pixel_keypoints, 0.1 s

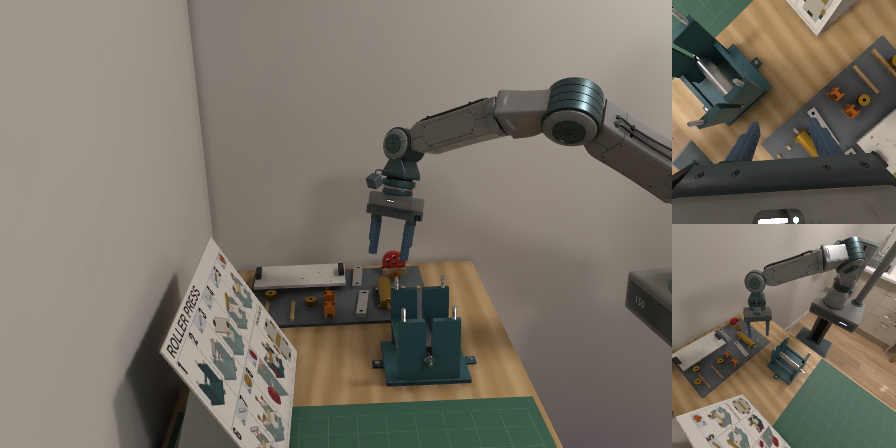R 110 58 1474, -14 99 9, -81 -17 57, 65. Base. Camera 753, -4 -93 -35

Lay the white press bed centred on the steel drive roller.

R558457538554544531528528540 B500500500
